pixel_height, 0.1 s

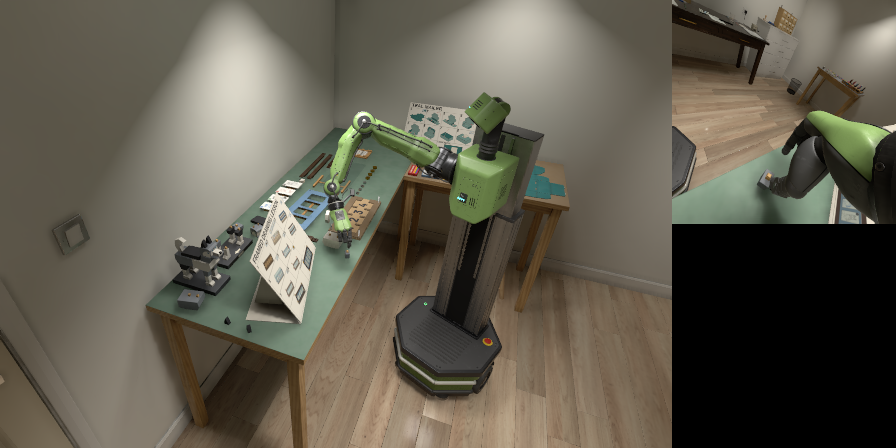R 62 991 1312, 13 99 -3, 23 -6 -97, 24, tips 15 20 124, 15 74 125, 6 43 74, -10 40 66. Base. Camera 1072, 1 57 82, 100 -2 0

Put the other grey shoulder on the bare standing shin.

R345245063500500499501t500499500i499500500r500500499 B500500500
